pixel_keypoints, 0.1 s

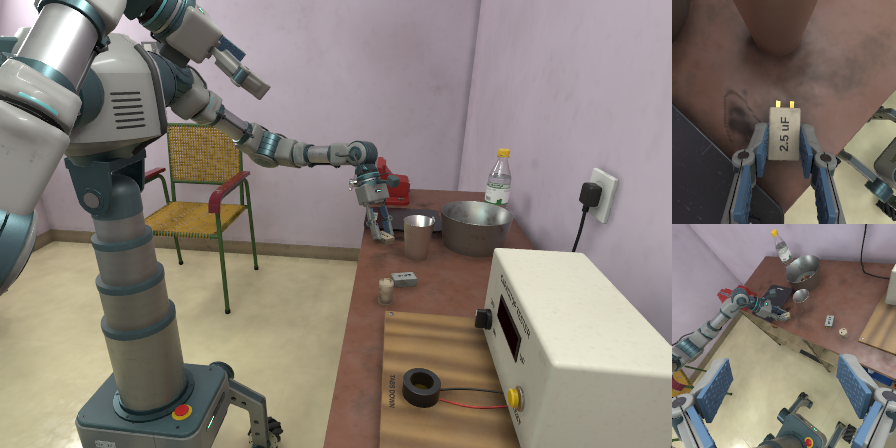R -124 -220 607, 58 28 76, 46 67 -59, 96. L 124 23 1090, 25 97 -3, -84 20 -51, 29. Camera 459, 0 -92 -38

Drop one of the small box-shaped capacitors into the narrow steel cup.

R346198500 L534443497540511500551506495
